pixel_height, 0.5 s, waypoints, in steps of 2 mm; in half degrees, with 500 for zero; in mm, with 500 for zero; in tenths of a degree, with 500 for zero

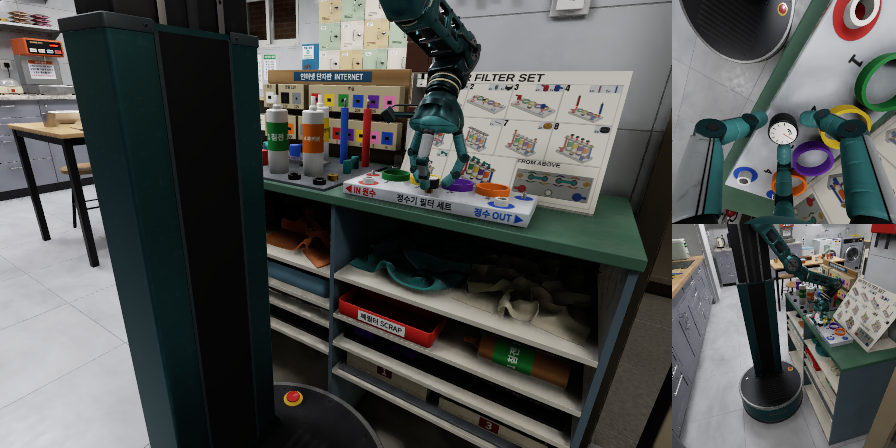R 189 165 707, 0 100 0, 53 0 85, 44, tips 0 -31 152, 26 15 152, -26 15 152. Base. Camera 983, 1 35 94, 100 -2 0

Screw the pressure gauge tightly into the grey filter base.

R429178409500362500499t500501500i500500500m500500500 B500500500
